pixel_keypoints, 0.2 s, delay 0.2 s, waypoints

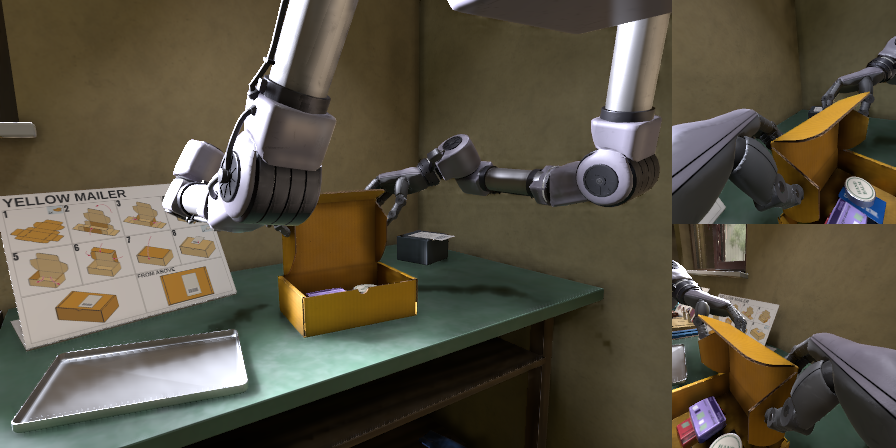R 87 -20 977, -47 87 -10, -76 -35 55, 48, tips 15 15 124, 23 78 125, 5 78 125, -14 79 121, -35 79 109. L -99 -1 899, 55 77 32, -7 43 -90, 49, tips 15 -14 124, 23 -78 125, 5 -78 125, -14 -78 122, -35 -79 110. Base. Camera 1109, -3 -99 -17

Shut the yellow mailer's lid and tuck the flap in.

R567420487550497493529480487t501503500i500500500m500500500r500500500l500500500 L415431480450509500454492478t500492499i500506500m500504500r501506500l501506500 B500500500
